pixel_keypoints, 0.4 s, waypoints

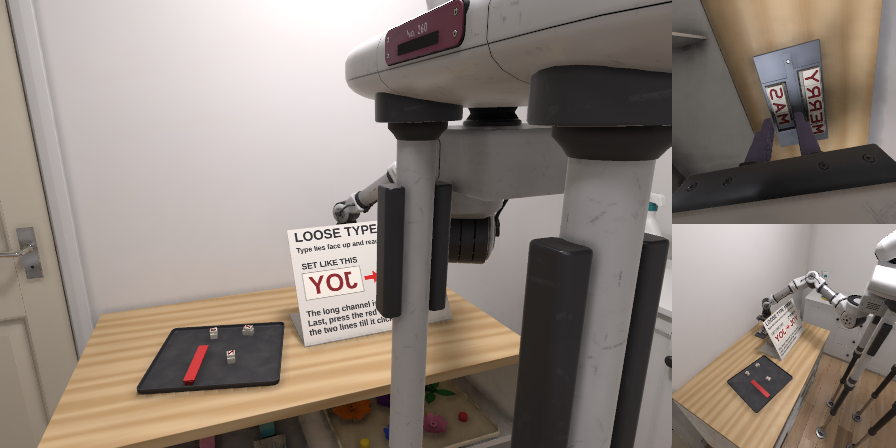R 38 178 1337, 3 97 25, -32 -23 92, 30. Base. Camera 1358, -3 -97 -25

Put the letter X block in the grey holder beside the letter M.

R489516479489576478490567481 B500500500
